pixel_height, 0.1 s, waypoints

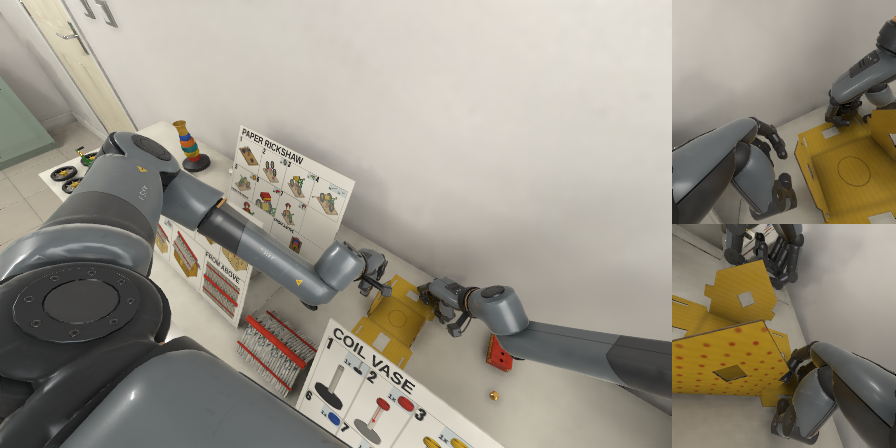R 252 706 328, -4 100 -2, -37 0 93, 10, tips 17 28 107, 26 64 109, 6 44 75, -13 40 67. L 91 633 360, 10 99 -9, -46 -3 -89, 9, tips 18 -29 107, 26 -64 109, 6 -44 75, -13 -40 66. Base. Head 29 49. Camera 707, 0 75 66, 100 0 0

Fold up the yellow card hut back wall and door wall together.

R432307002499502499503t500499501i500503502m500500500r500500500 L367284074501516500501t500500500i500499501m500500501r500500500 B500500500 E495500
